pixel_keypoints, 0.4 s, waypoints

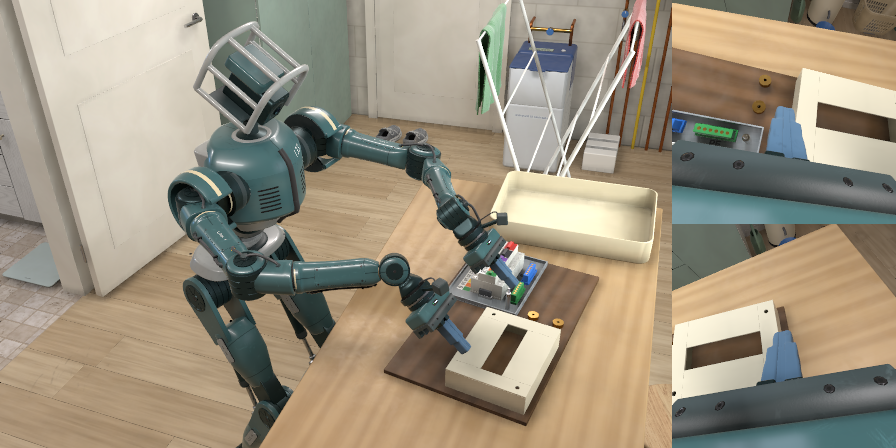R 256 247 1483, 66 75 1, -53 48 -70, 0. L 406 134 1698, 66 75 2, -52 47 -71, 0. Base. Camera 1173, -5 -84 -53

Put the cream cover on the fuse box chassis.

R585629506626689507620701504 L639533501671595501674588501 B500500500
